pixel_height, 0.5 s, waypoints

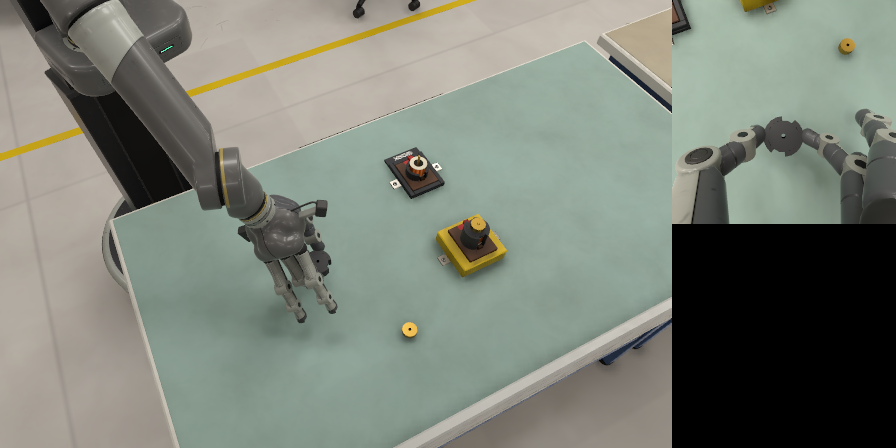R -59 839 466, 45 89 0, -1 0 -100, 43, tips 0 -35 175, 30 95 176, 0 31 177, -30 102 173. Base. Camera 912, -2 84 55, 100 3 0

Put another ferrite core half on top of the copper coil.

R354214088501541500485t500524492i500500500m500464486r500494503 B500500500
